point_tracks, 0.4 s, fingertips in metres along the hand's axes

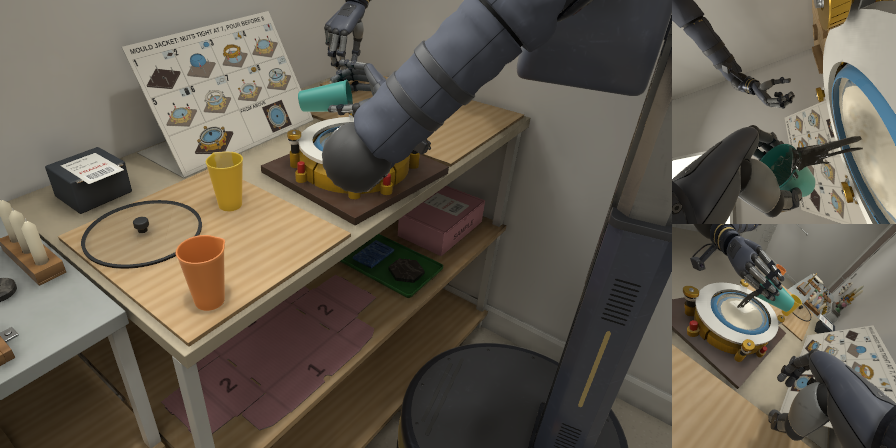R 29 -404 1344, 1 83 56, -61 45 -65, 40, tips 14 19 124, 24 74 125, 6 75 125, -10 40 66, -21 39 60. L 2 -263 1127, -94 7 34, -16 79 -60, 46, tips 16 -16 124, 21 -77 125, 4 -77 125, -12 -74 121, -28 -104 102. Base. Camera 1396, -1 -83 -56
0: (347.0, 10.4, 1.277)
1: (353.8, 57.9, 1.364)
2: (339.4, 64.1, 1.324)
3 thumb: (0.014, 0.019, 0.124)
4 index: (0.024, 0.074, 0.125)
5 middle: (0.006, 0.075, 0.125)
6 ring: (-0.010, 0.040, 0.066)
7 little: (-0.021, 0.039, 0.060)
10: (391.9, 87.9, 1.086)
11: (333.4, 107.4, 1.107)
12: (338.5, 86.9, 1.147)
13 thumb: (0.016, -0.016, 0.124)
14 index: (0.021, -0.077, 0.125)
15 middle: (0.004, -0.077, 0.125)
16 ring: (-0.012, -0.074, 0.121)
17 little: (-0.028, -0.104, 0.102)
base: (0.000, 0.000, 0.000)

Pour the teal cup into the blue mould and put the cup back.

0: (347.1, 10.4, 1.276)
1: (353.9, 57.8, 1.364)
2: (339.4, 64.0, 1.324)
10: (392.9, 89.4, 1.088)
11: (334.6, 104.8, 1.112)
12: (338.7, 89.0, 1.142)
13 thumb: (0.016, -0.029, 0.122)
14 index: (0.020, -0.068, 0.124)
15 middle: (0.004, -0.073, 0.124)
16 ring: (-0.012, -0.073, 0.121)
